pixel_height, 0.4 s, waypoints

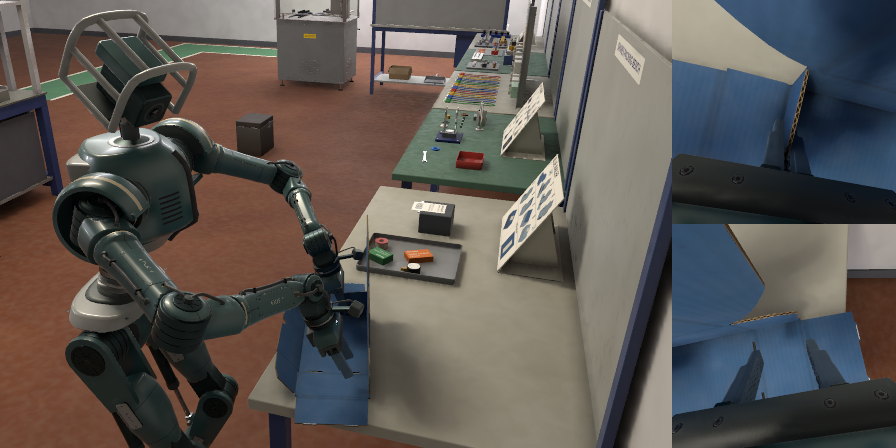R 36 828 1061, 43 90 0, -2 1 -100, 53. L 39 879 1358, 37 93 -1, -1 -1 -100, 2. Base. Camera 903, 1 42 91, 100 -1 0

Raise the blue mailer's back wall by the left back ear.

R357375077500500492488 L344309015500499503501 B500500500
